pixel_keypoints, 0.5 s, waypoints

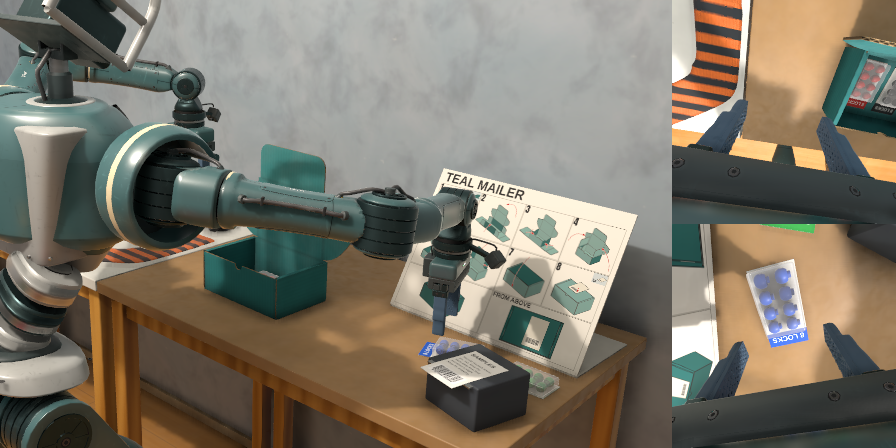R 195 168 1515, -4 95 31, -37 27 -89, 82. L -312 -93 1829, -3 95 31, 73 23 -64, 76. Base. Camera 684, 4 -95 -31

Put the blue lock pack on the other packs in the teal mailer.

R624589506625665503612697508 L354353500 B500500500
